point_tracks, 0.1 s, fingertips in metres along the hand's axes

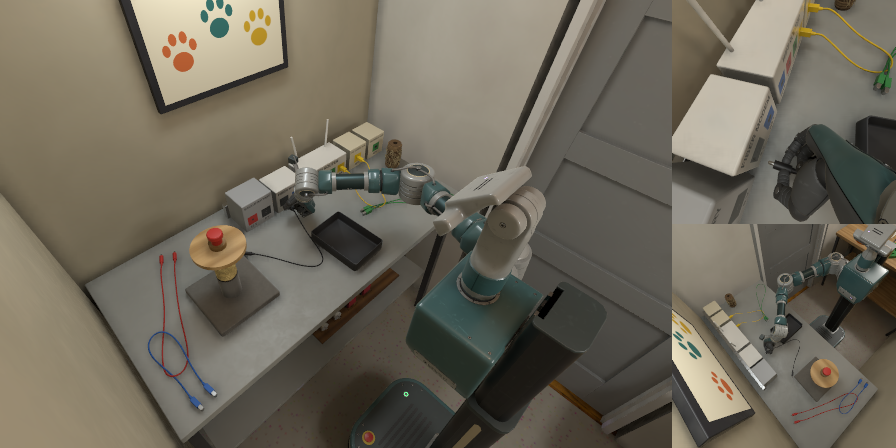R -163 -49 1305, -69 47 55, 61 -5 79, 0, tips 17 36 106, 18 57 108, 6 45 63, -10 43 56, -22 42 51. Base. Camera 961, 2 -69 -73
0: (310.6, 191.0, 1.238)
1: (285.9, 208.9, 1.297)
2: (290.1, 208.8, 1.313)
3 thumb: (0.017, 0.036, 0.106)
4 index: (0.018, 0.057, 0.108)
5 middle: (0.006, 0.045, 0.063)
6 ring: (-0.010, 0.043, 0.056)
7 little: (-0.022, 0.042, 0.051)
base: (0.000, 0.000, 0.000)

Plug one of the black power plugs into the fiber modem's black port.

0: (315.5, 188.5, 1.233)
1: (287.8, 207.1, 1.275)
2: (291.4, 207.7, 1.292)
3 thumb: (0.020, 0.051, 0.098)
4 index: (0.022, 0.042, 0.098)
6 ring: (-0.011, 0.043, 0.056)
